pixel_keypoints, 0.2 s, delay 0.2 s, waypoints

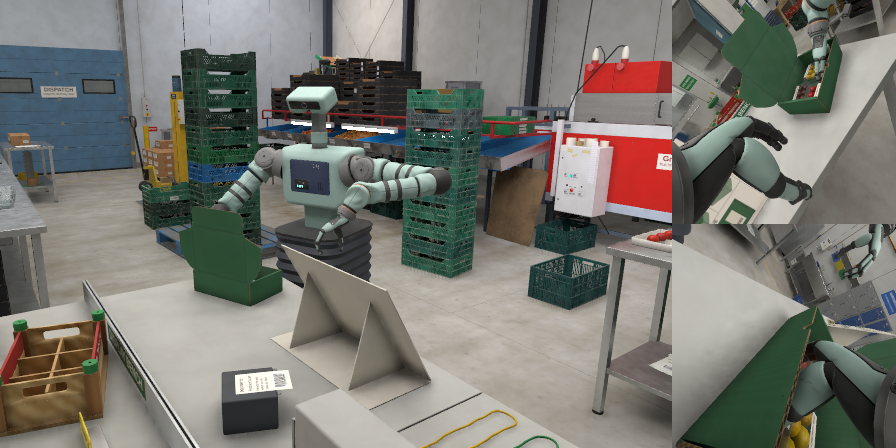R -352 198 1848, -10 99 -1, 84 8 -53, 81, tips 12 -16 101, 18 92 103, 3 88 106. L -19 83 1715, 1 97 23, 93 -9 37, 58, tips 13 -4 105, 18 -75 105, 4 -74 105. Base. Camera 655, 1 -97 -24

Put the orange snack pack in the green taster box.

R404517495391565494409570496t501503501i500499500m500505498 L493483500505534501480538500t500500500i500500500m500500500 B500500500
